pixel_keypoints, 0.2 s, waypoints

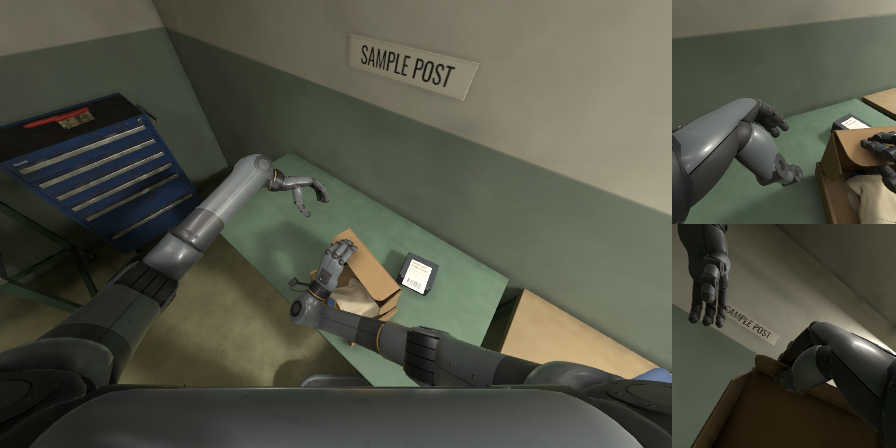R 30 65 677, 60 -52 60, 13 -68 -72, 0, tips 17 38 123, 24 52 125, 6 54 124, -13 54 121. L -64 -59 720, 44 75 48, -67 64 -38, 59, tips 17 -9 123, 27 -85 125, 6 -84 124, -16 -85 121. Base. Head 0 52. Camera 836, 0 -62 -79

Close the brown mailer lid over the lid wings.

R484568495508534504510525495t500499500i500501500m500501500r500501500 L460423501469484499489459504t500500500i500500500m500501500r500500500 B500500500
